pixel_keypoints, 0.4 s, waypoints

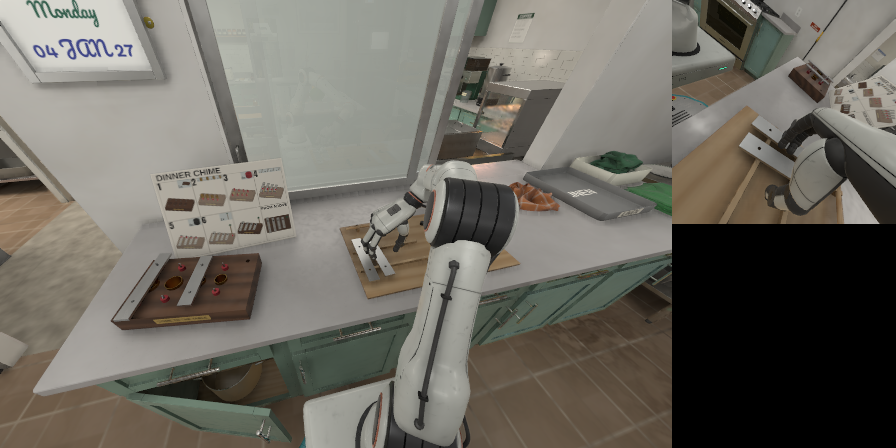R 176 95 810, -1 78 63, -96 17 -23, 70, tips 21 21 176, 34 112 178, 9 112 178, -14 57 94, -30 56 85. Base. Camera 1563, 0 -77 -64

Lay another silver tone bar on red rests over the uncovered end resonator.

R553502507556537505537543508t500500500i500500500r500500500l500500500
